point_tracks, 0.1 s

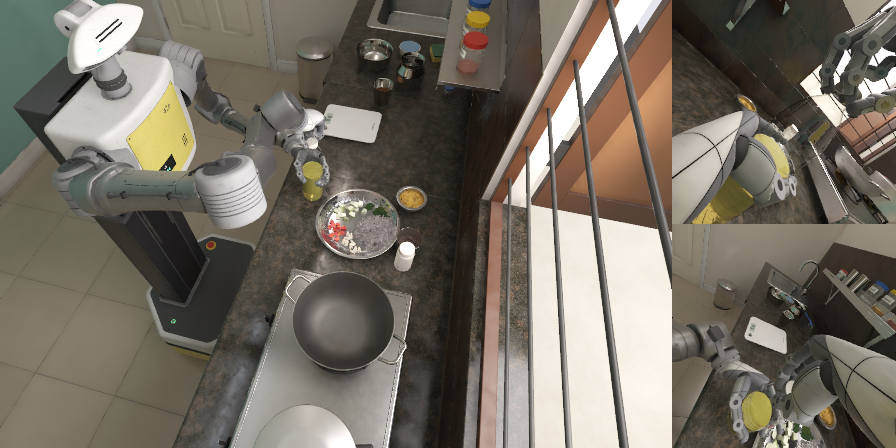R -80 -237 1184, -1 56 83, 56 -68 47, 10, tips 17 37 132, 24 54 130, 5 72 136, -11 46 60. L -77 -138 1265, 1 89 -46, -100 -1 -3, 40, tips 15 -28 132, 25 -100 137, 7 -69 136, -11 -79 130. Camera 1094, 1 -56 -83
0: (305.4, 109.0, 1.084)
1: (304.4, 144.6, 1.177)
2: (310.4, 138.6, 1.191)
3: (0.017, 0.037, 0.132)
4: (0.024, 0.054, 0.130)
5: (0.005, 0.072, 0.136)
6: (-0.011, 0.046, 0.060)
10: (311.1, 147.8, 1.320)
11: (300.6, 178.6, 1.264)
12: (320.0, 178.8, 1.266)
13: (0.015, -0.028, 0.132)
14: (0.025, -0.100, 0.137)
15: (0.007, -0.069, 0.136)
16: (-0.011, -0.079, 0.130)

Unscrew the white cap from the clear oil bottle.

0: (306.4, 108.7, 1.082)
1: (306.3, 143.4, 1.177)
2: (310.4, 139.3, 1.187)
3: (0.020, 0.080, 0.106)
4: (0.022, 0.048, 0.127)
5: (0.005, 0.040, 0.117)
10: (310.1, 148.5, 1.324)
11: (302.4, 179.3, 1.268)
12: (316.9, 179.3, 1.269)
13: (0.010, -0.047, 0.127)
14: (0.025, -0.092, 0.138)
15: (0.007, -0.057, 0.132)
16: (-0.011, -0.083, 0.131)
